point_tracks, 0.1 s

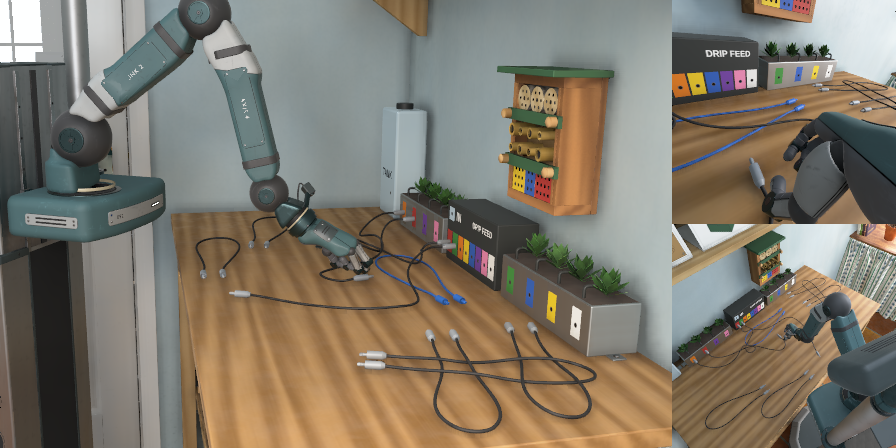R 36 97 1612, 34 72 60, 77 15 -62, 13, tips 17 28 107, 17 67 108, 6 43 74. Base. Camera 479, 2 -97 -22
0: (332.4, 228.0, 1.540)
1: (346.6, 269.3, 1.622)
2: (359.2, 272.3, 1.602)
3: (0.017, 0.028, 0.107)
4: (0.017, 0.067, 0.108)
5: (0.006, 0.043, 0.074)
base: (0.000, 0.000, 0.000)

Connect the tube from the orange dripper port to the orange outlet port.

0: (331.5, 231.5, 1.545)
1: (349.1, 270.0, 1.629)
2: (361.3, 273.0, 1.608)
3: (0.017, 0.027, 0.107)
4: (0.017, 0.066, 0.108)
5: (0.006, 0.043, 0.075)
